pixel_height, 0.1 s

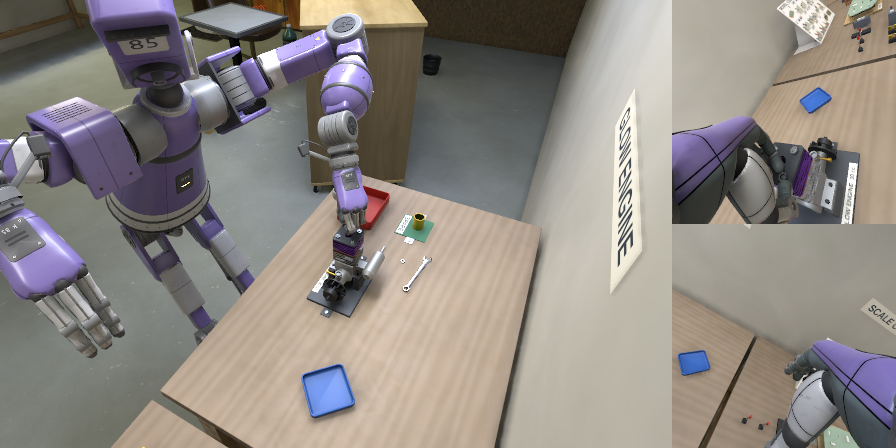R -311 411 299, 0 100 0, 79 0 -61, 96, tips 15 -12 123, 21 106 124, 4 106 125, -13 107 122. L 18 637 684, 0 100 1, -30 -1 95, 4, tips 18 -33 106, 18 -61 108, 6 -43 74, -10 -40 66. Base. Camera 796, 0 68 74, 100 1 0

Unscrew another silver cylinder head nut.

R085306385 L346227160500535500501t500500500i500500500m500500500r500499500 B500500500
